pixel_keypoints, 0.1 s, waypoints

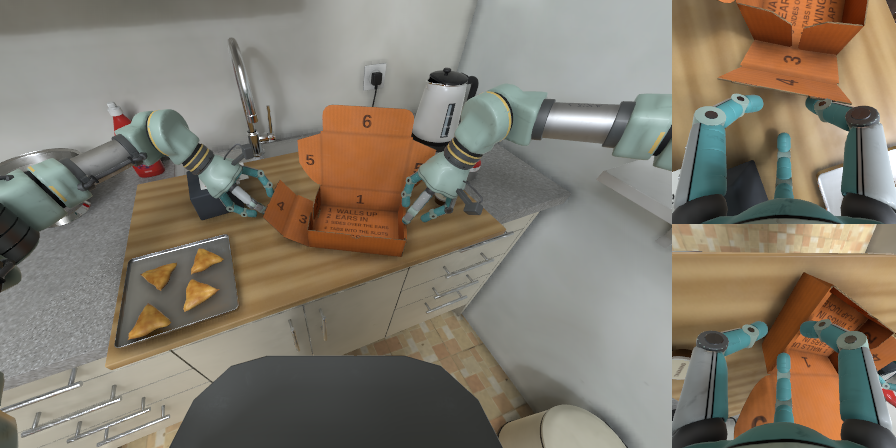R 172 -26 601, -32 61 72, -93 -32 -15, 43, tips 0 -30 147, 26 15 146, -25 14 147. L -175 -45 644, 61 51 60, 44 41 -80, 56, tips 0 36 147, 31 -18 147, -31 -18 147. Base. Head 0 47. Camera 527, 0 -68 -73

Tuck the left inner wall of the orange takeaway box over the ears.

R605428519588495516560481517t500500500i503500503m496506502 L399412506446465469445451473t500499500i500500500m500500500 B500500500 E499500
